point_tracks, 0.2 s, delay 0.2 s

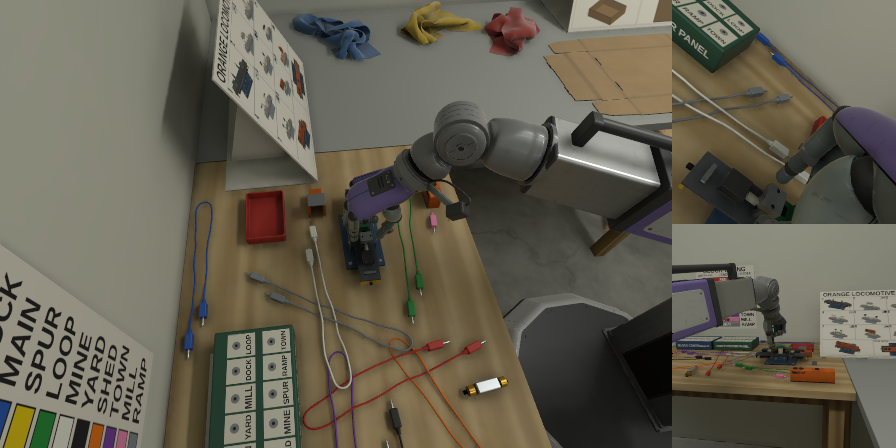R 53 17 651, 0 55 83, -99 10 -7, 13, tips 15 25 122, 16 70 123, 6 36 87, -8 32 79, -18 32 70. Base. Camera 625, 0 -56 -83
0: (372.0, 188.5, 0.551)
1: (375.7, 232.0, 0.652)
2: (356.3, 234.0, 0.650)
3: (0.015, 0.025, 0.122)
4: (0.016, 0.070, 0.123)
5: (0.006, 0.036, 0.087)
6: (-0.008, 0.032, 0.079)
7: (-0.018, 0.032, 0.070)
base: (0.000, 0.000, 0.000)

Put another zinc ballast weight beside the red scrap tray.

0: (371.6, 189.3, 0.554)
1: (373.9, 232.8, 0.655)
2: (357.5, 234.5, 0.653)
3: (0.015, 0.029, 0.122)
4: (0.016, 0.064, 0.123)
6: (-0.009, 0.031, 0.077)
7: (-0.018, 0.033, 0.070)
